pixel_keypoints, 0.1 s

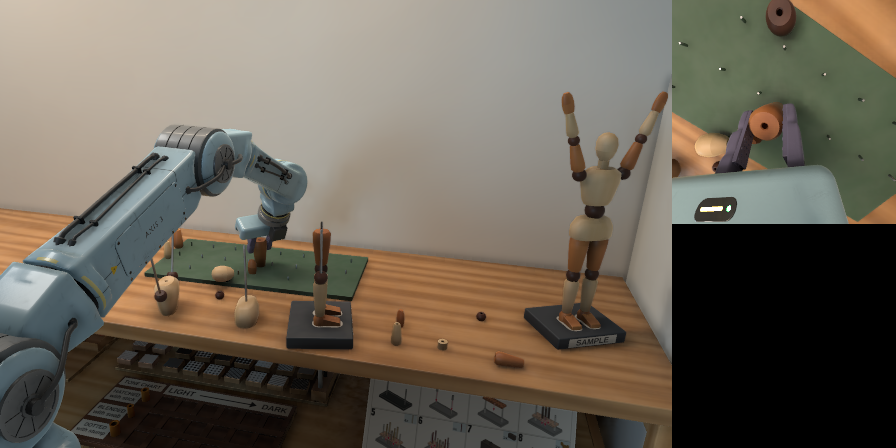R -159 46 1267, -26 69 68, 85 -16 49, 32. Camera 541, 2 -94 -34

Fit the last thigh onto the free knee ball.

R439473500420532501438526499
